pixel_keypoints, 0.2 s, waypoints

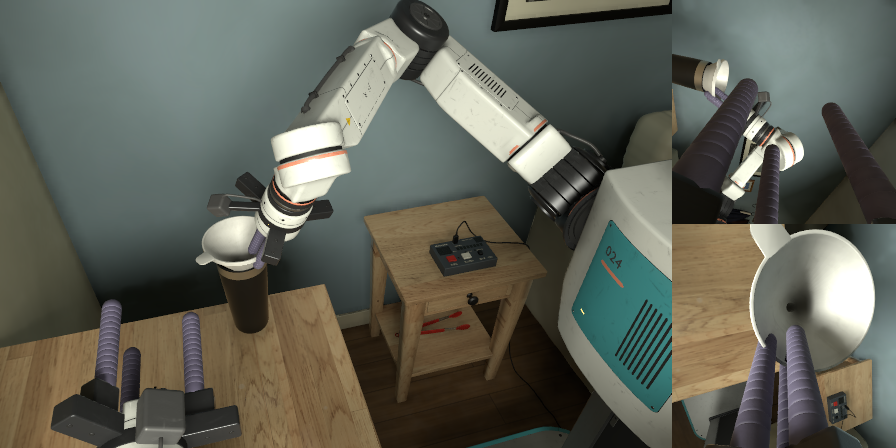R -119 49 803, -36 54 76, -74 -66 12, 13. L -186 105 498, -25 -64 73, -47 -57 -67, 70. Camera 740, 0 -77 -64

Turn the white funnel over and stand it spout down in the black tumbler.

R446482501437563499412528502 L307834500
